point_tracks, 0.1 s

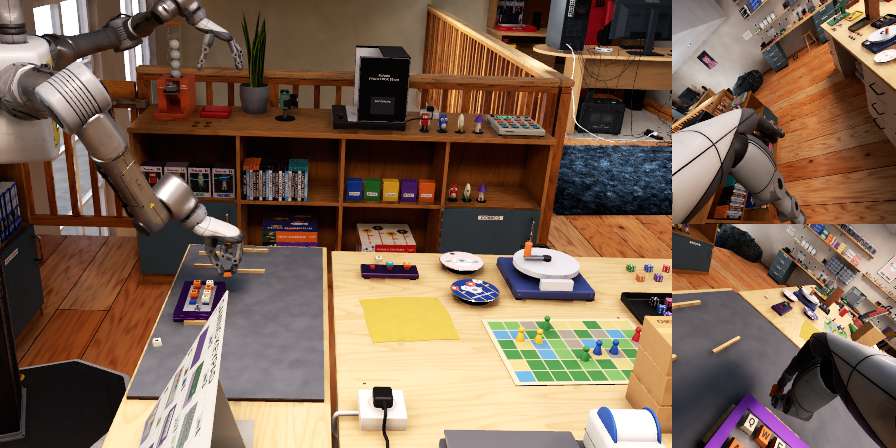R -255 106 1639, 3 92 39, 98 -10 17, 3, tips 16 35 134, 17 61 135, 7 48 69, -11 45 61. L -360 -490 2149, -4 93 37, -93 10 -35, 104, tips 9 10 133, 25 -112 135, 6 -113 135, -11 -113 131. Base. Camera 804, 4 -93 -37
0: (222.4, 220.8, 1.592)
1: (222.2, 268.2, 1.637)
2: (232.1, 267.1, 1.641)
3: (0.016, 0.035, 0.134)
4: (0.017, 0.061, 0.135)
5: (0.007, 0.048, 0.069)
6: (-0.011, 0.045, 0.061)
10: (217.7, 25.0, 2.104)
11: (198.7, 65.5, 2.127)
12: (238.2, 64.5, 2.171)
13: (0.009, 0.010, 0.133)
14: (0.025, -0.112, 0.135)
15: (0.006, -0.113, 0.135)
16: (-0.011, -0.113, 0.131)
base: (0.000, 0.000, 0.000)

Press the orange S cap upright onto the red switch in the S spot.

0: (198.7, 225.6, 1.580)
1: (199.2, 273.3, 1.624)
2: (207.8, 272.8, 1.625)
3: (0.017, 0.046, 0.131)
4: (0.020, 0.051, 0.132)
5: (0.007, 0.048, 0.068)
6: (-0.011, 0.046, 0.060)
10: (217.5, 25.1, 2.105)
11: (198.6, 65.6, 2.127)
12: (238.0, 64.6, 2.171)
